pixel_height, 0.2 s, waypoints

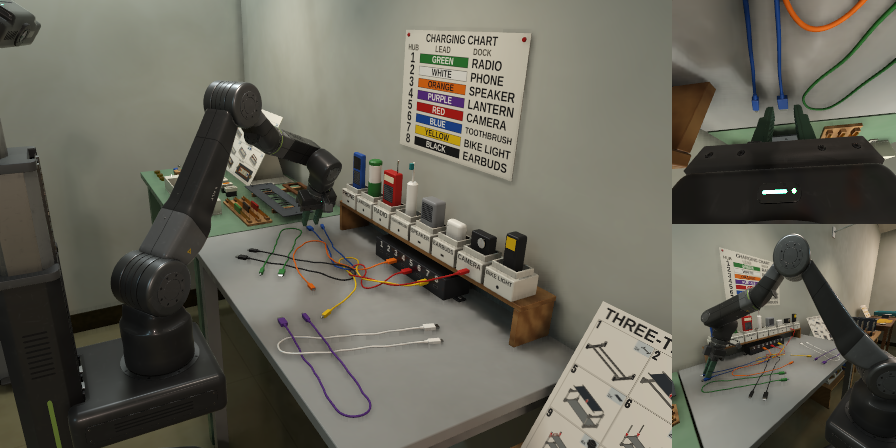R -73 578 1547, -21 88 42, -90 -1 -44, 28. Base. Camera 610, 0 36 93, 100 -1 0

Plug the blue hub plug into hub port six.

R310224019500501499500 B500500500
